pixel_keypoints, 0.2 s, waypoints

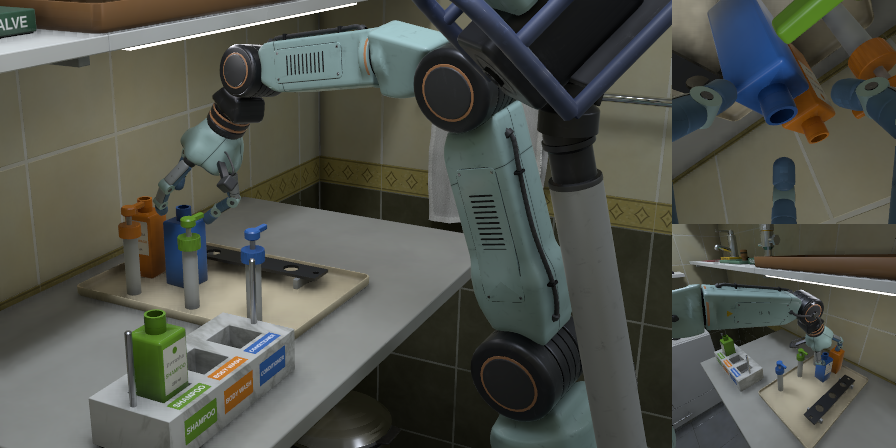R -232 -35 1463, -47 71 52, -86 -49 -11, 71, tips 0 -43 147, 38 21 147, -38 22 146. Base. Camera 1428, 0 -95 -32

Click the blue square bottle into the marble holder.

R373389511380504504324468510t500498500i502501500m498501500 B500500500
